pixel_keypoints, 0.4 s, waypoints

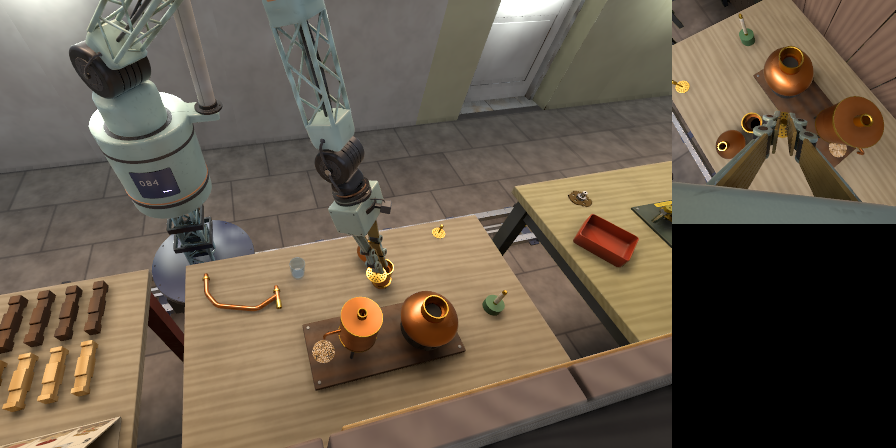R 117 109 942, 32 74 59, -49 66 -57, 12. Base. Camera 1027, 5 -63 -78

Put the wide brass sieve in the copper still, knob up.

R588544436597587437595597442 B500500500
